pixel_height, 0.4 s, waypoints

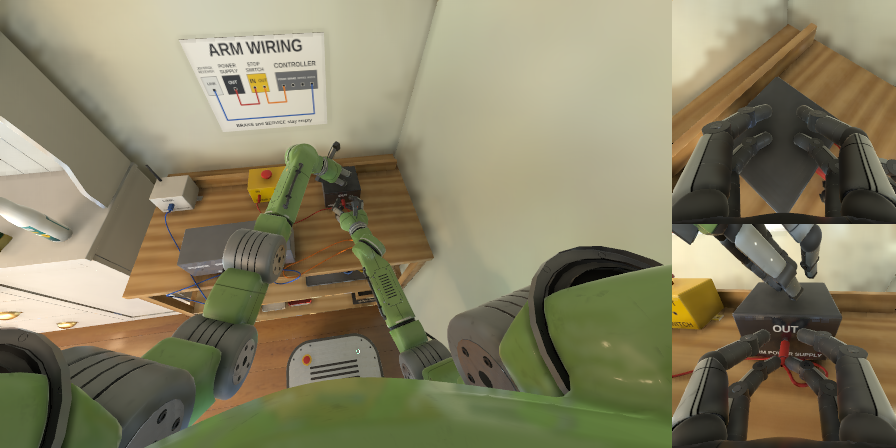R 33 663 514, -24 32 92, 97 0 25, 29, tips 18 -23 146, 18 22 147, -18 8 146, -18 -11 147. L 21 611 612, 46 73 50, 73 0 -68, 26, tips 18 21 146, 18 -21 147, -18 -22 147, -18 20 146. Base. Camera 727, 0 84 54, 100 0 0

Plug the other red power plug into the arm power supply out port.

R343200067501500500499i500500500m500497500r500506498 L341178097498501501501t500500500i500500500m500495502r500505502 B500500500
